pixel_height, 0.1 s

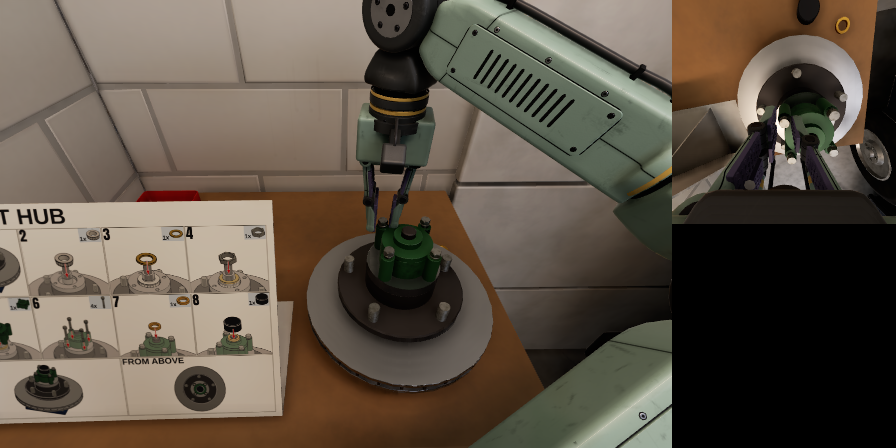R 68 278 353, 0 100 0, 99 0 -17, 19. Base. Camera 489, 0 65 76, 100 0 0

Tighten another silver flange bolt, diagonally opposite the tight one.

R383213210500447500488 B500500500
